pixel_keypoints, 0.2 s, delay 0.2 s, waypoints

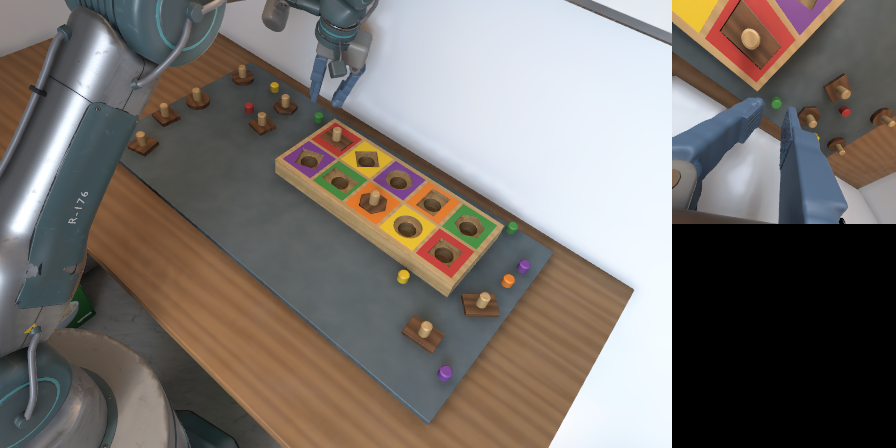R -32 -245 926, -23 48 85, -95 -31 -8, 26. Base. Camera 659, 9 -62 -78

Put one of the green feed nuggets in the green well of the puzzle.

R496246532489317533468303530 B500500500
